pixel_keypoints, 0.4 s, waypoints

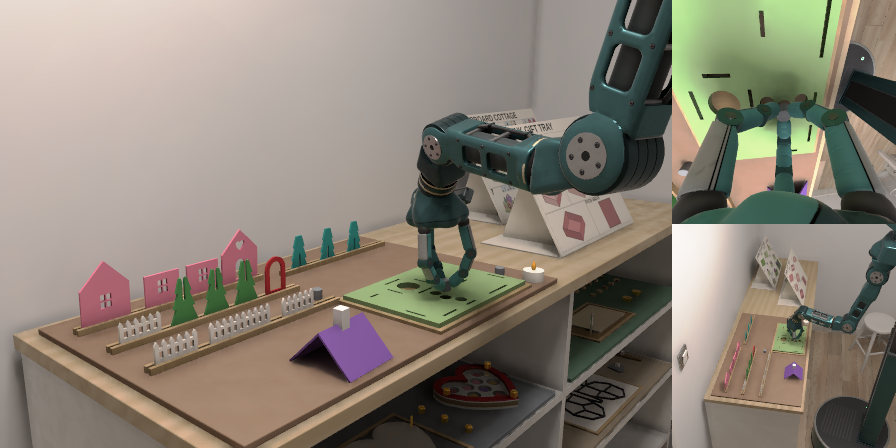R 177 90 1090, 14 97 20, 31 15 -94, 11, tips 0 -15 152, 12 7 152, -12 7 152. Base. Camera 1193, -1 -97 -23

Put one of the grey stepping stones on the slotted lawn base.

R599476500604580495610584505t500520488i475486481m525486481
